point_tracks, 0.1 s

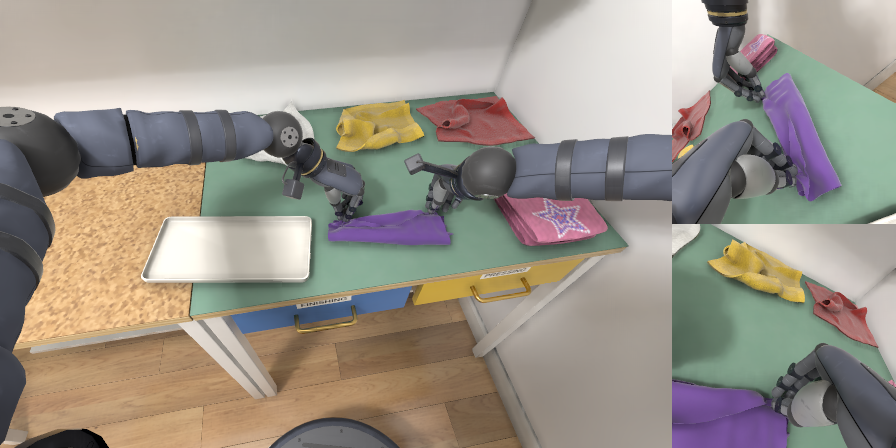R 202 -37 680, -10 61 79, 18 -77 62, 0, tips 15 42 125, 21 54 126, 4 53 126, -13 50 122, -28 52 109. L 17 -20 675, 1 62 78, -100 7 -4, 0, tips 15 -42 126, 22 -51 126, 4 -49 126, -13 -47 121, -28 -52 109. Base. Head 5 52. Camera 1346, 0 -62 -79
0: (453.9, 162.1, 0.586)
1: (431.5, 208.9, 0.674)
2: (431.5, 202.0, 0.687)
3: (0.015, 0.042, 0.125)
4: (0.021, 0.054, 0.126)
5: (0.004, 0.053, 0.126)
6: (-0.013, 0.050, 0.122)
7: (-0.028, 0.052, 0.109)
10: (343.5, 170.5, 0.581)
11: (338.2, 213.9, 0.675)
12: (347.7, 213.2, 0.676)
13: (0.015, -0.042, 0.126)
14: (0.022, -0.051, 0.126)
15: (0.004, -0.049, 0.126)
16: (-0.013, -0.047, 0.121)
17: (-0.028, -0.052, 0.109)
base: (0.000, 0.000, 0.000)
head: (0.086, 0.906)

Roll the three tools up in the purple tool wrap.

0: (453.8, 162.1, 0.586)
1: (431.5, 209.1, 0.674)
2: (431.4, 201.9, 0.687)
3: (0.015, 0.047, 0.125)
4: (0.021, 0.048, 0.125)
5: (0.004, 0.047, 0.126)
6: (-0.013, 0.047, 0.122)
7: (-0.028, 0.050, 0.109)
10: (343.5, 170.5, 0.581)
11: (338.2, 213.9, 0.675)
12: (347.7, 213.3, 0.676)
13: (0.017, -0.065, 0.117)
14: (0.020, -0.038, 0.120)
15: (0.005, -0.044, 0.123)
16: (-0.013, -0.047, 0.122)
17: (-0.028, -0.048, 0.109)
